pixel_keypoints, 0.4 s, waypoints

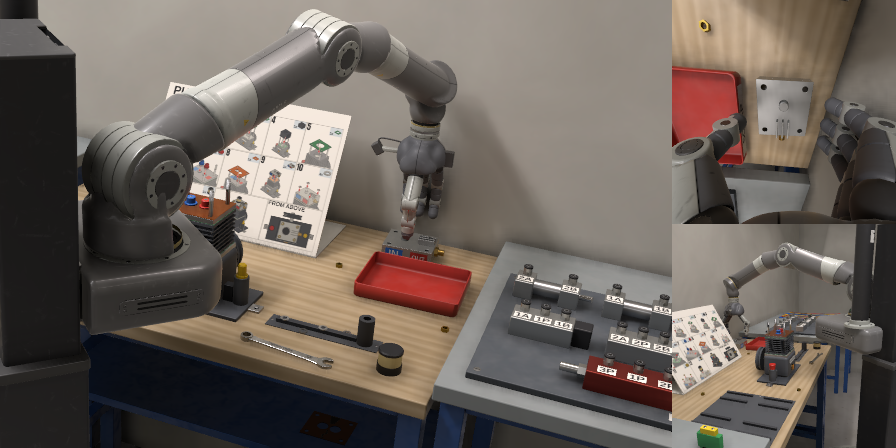R 161 -15 1953, -8 92 39, 27 -35 90, 102, tips 0 -64 176, 30 62 178, 0 62 178, -30 62 178. Base. Camera 1596, 9 -92 -39

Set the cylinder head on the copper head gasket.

R581444511568542510580507512t500500500i500500500m500500500r500500500 B500500500
